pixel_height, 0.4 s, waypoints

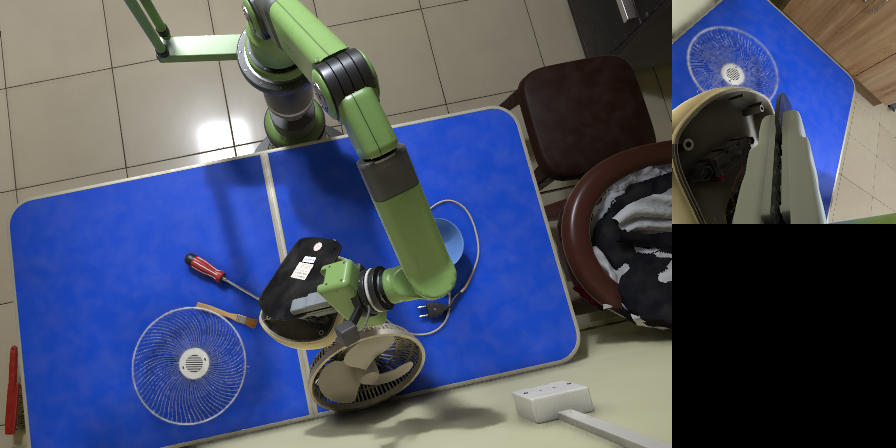R -68 840 24, -82 54 -17, -55 -68 48, 2. Camera 1193, 0 98 19, 100 0 0

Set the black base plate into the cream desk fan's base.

R295317353500495502499
